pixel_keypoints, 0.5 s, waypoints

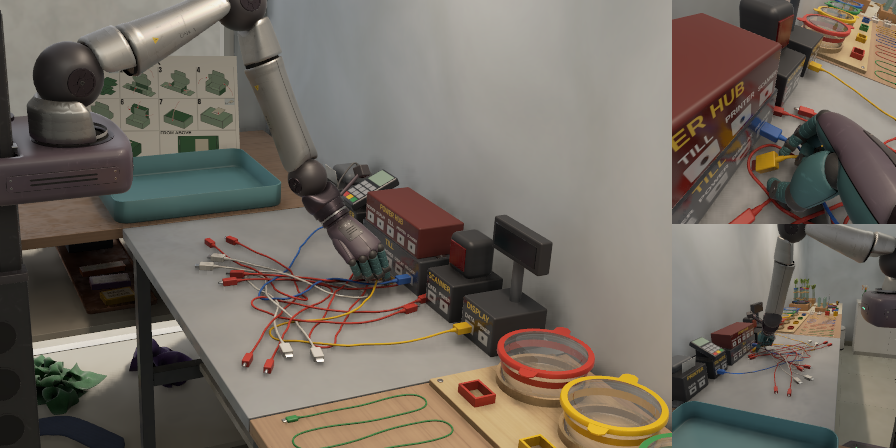R 83 101 1908, 32 78 54, 53 32 -78, 16, tips 15 25 124, 15 68 126, 6 44 74, -10 40 66, -21 39 59. Base. Camera 799, 4 -93 -36

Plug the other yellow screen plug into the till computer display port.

R528502500539567502553578500t500500500i500502500m500500500r500500499l500501500 B500500500
